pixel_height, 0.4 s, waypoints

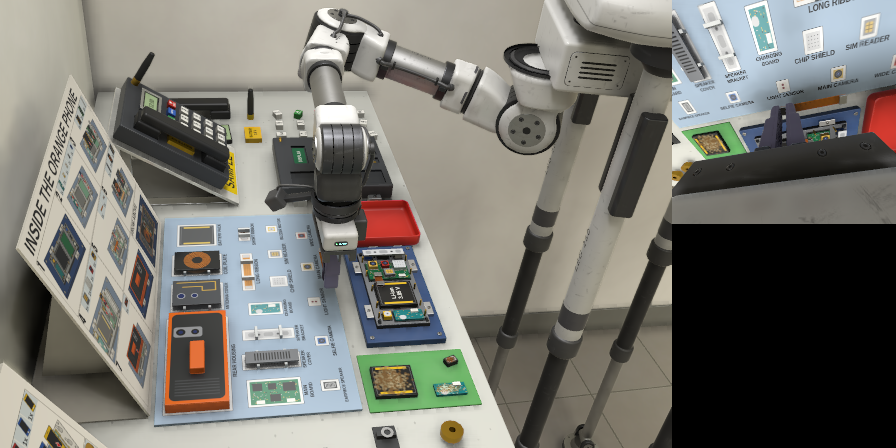R 41 719 860, 0 100 1, -16 -1 99, 8. Base. Camera 777, 4 58 81, 100 -7 0

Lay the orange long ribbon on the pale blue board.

R273271045500500501497 B500500500
